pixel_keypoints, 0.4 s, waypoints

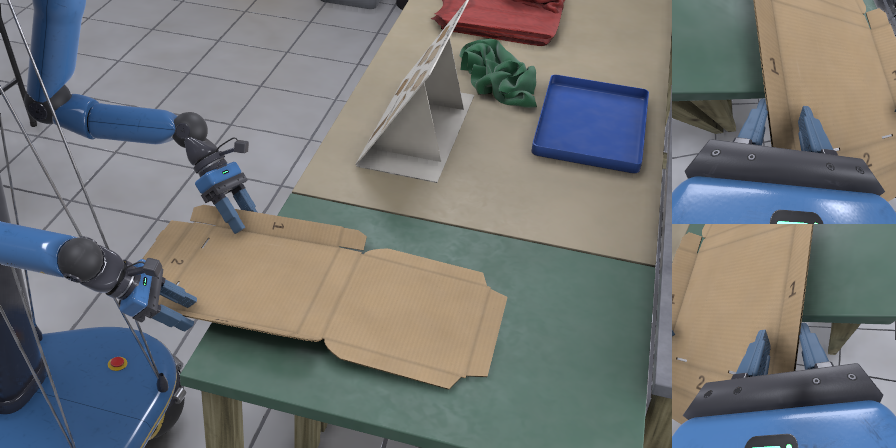R -275 162 1759, 73 45 51, 0 75 -66, 43. L -187 -4 1983, 52 85 -3, -55 31 -77, 45. Base. Camera 1999, 3 -80 -60

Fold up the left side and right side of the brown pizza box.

R305564501355596503355628501 L378418483396503491418485484 B500500500
